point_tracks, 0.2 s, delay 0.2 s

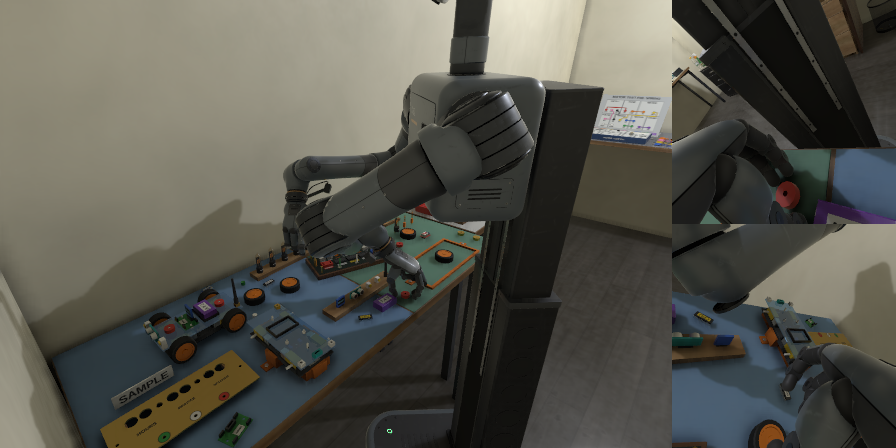R -99 74 1060, 4 91 42, -10 42 -90, 31, tips 17 14 109, 27 79 110, 6 44 75, -13 40 67. L 194 193 1028, 3 91 42, -100 -1 9, 38, tips 17 -20 123, 26 -74 124, 6 -74 125, -13 -40 67. Base. Camera 632, -4 -91 -42
0: (297.5, 210.2, 1.010)
1: (302.5, 244.2, 1.083)
2: (299.1, 252.7, 1.037)
3: (0.017, 0.014, 0.109)
4: (0.027, 0.079, 0.110)
5: (0.006, 0.044, 0.075)
6: (-0.013, 0.040, 0.067)
10: (406.3, 254.5, 0.978)
11: (393.6, 291.3, 1.031)
12: (414.4, 291.9, 1.026)
13: (0.017, -0.020, 0.123)
14: (0.026, -0.074, 0.124)
15: (0.006, -0.074, 0.125)
16: (-0.013, -0.040, 0.067)
base: (0.000, 0.000, 0.000)

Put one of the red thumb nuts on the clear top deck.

0: (297.5, 210.2, 1.011)
1: (302.5, 244.2, 1.084)
2: (299.1, 252.7, 1.037)
3: (0.017, 0.013, 0.109)
4: (0.027, 0.079, 0.111)
10: (406.2, 254.6, 0.978)
11: (394.9, 291.4, 1.031)
12: (412.9, 291.9, 1.026)
13: (0.017, -0.025, 0.123)
14: (0.025, -0.069, 0.124)
15: (0.006, -0.068, 0.125)
16: (-0.013, -0.040, 0.066)
